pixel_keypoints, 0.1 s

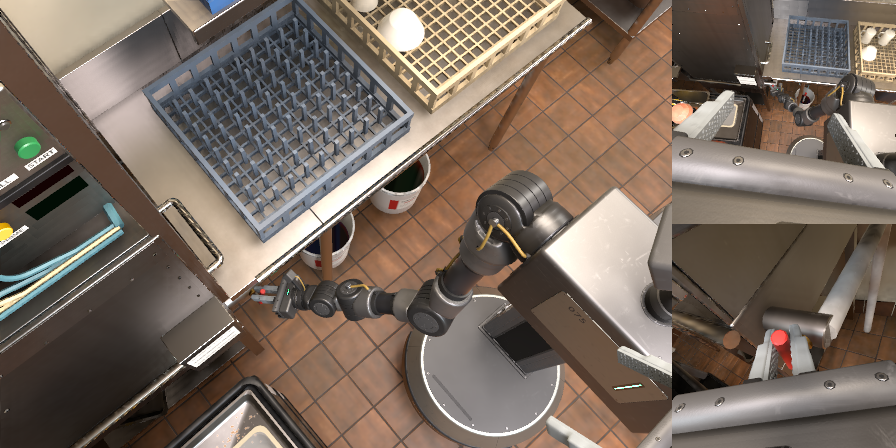R -212 190 1595, -90 -1 43, 24 -84 48, 15. L 272 178 614, -55 -27 79, 78 -52 36, 110. Camera 2305, 0 -33 -95

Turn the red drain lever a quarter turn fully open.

R457608499418611501420601495 L868850500
